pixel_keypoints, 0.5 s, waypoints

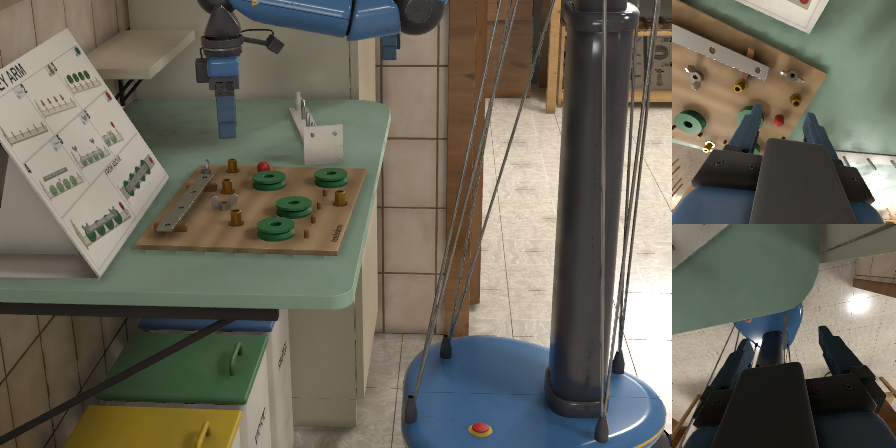R 114 -360 2194, 3 93 36, 13 -36 92, 94. L -183 -166 1807, 3 93 36, -8 -36 93, 60. Base. Camera 597, -2 -93 -36

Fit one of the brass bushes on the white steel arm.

R553151500 L391282522394377514396391530 B500500500
